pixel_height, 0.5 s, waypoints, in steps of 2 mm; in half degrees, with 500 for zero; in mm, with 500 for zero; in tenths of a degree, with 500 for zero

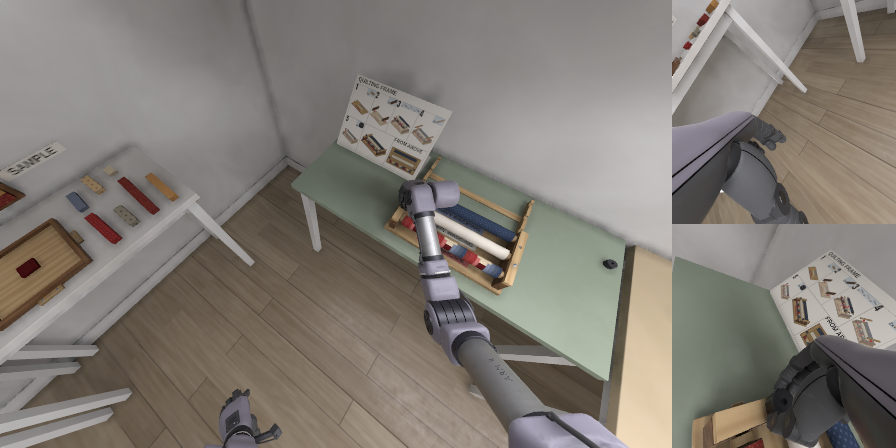R 253 693 461, -1 100 0, -17 0 99, 25, tips 14 24 124, 22 63 126, 5 65 125, -12 41 58, -27 38 54. L -251 844 -181, -2 97 -26, 58 -20 -79, 96, tips 15 12 123, 26 -105 124, 5 -106 125, -16 -106 122, -40 -102 103. Base. Camera 1597, 0 88 47, 100 0 0

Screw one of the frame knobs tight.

R404202451499585500485t504533488i498480493m500483493r500502498l500502497 L250413377502499500500 B500500500
